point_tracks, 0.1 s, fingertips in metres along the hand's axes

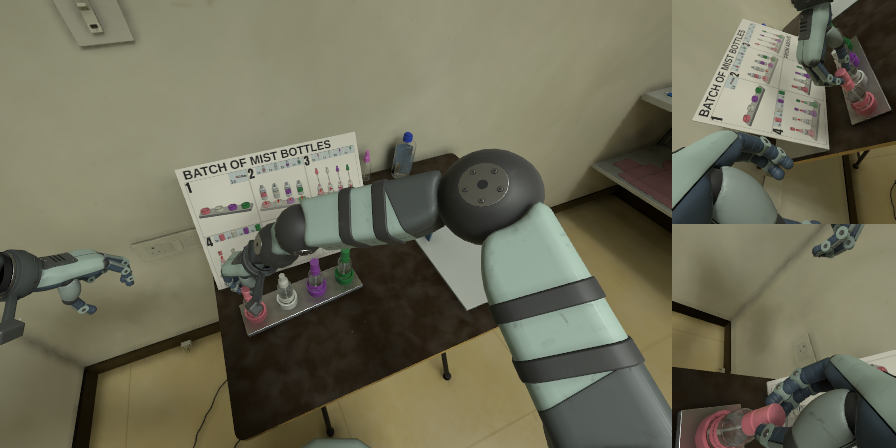R -181 131 599, 1 67 74, -92 -28 26, 13, tips 13 25 104, 20 51 105, 6 51 104, -8 36 47. L -381 116 499, -1 67 74, -50 64 -59, 49, tips 12 -8 104, 20 -70 105, 5 -70 105, -8 -34 55. Base. Head 0 48. Camera 661, 0 -67 -74
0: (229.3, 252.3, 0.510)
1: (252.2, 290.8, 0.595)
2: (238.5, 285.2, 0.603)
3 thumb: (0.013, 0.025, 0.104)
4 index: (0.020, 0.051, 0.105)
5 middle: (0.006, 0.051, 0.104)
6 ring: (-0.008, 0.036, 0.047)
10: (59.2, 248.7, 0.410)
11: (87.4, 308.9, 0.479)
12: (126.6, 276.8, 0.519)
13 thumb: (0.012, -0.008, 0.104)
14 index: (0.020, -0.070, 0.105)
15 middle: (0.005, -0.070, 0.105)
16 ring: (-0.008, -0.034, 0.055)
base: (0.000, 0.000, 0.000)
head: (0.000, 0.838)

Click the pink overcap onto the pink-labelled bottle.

0: (229.7, 253.4, 0.512)
1: (250.1, 290.6, 0.598)
2: (241.8, 287.2, 0.604)
3 thumb: (0.015, 0.041, 0.099)
4 index: (0.019, 0.044, 0.103)
5 middle: (0.005, 0.045, 0.102)
10: (59.4, 248.5, 0.411)
11: (87.4, 308.8, 0.479)
12: (126.7, 276.6, 0.520)
